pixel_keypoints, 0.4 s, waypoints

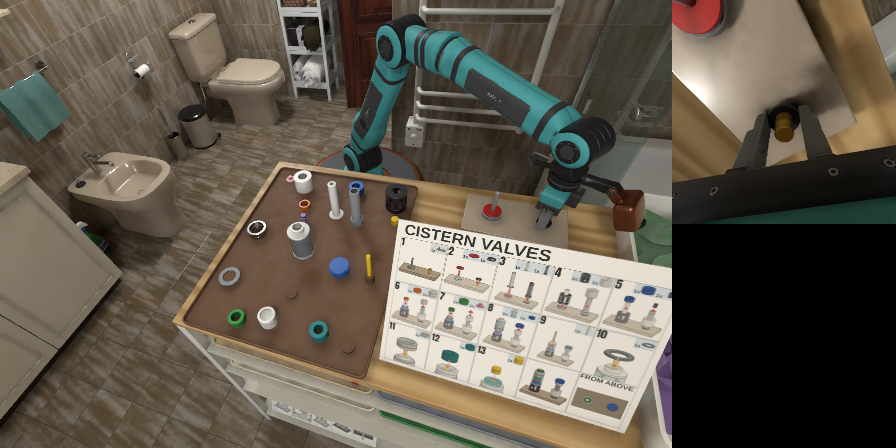R 505 -10 873, 11 66 74, 66 -61 44, 32. Base. Camera 737, -11 -66 -74

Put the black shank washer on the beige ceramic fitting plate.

R723439504703502507710487501 B500500500
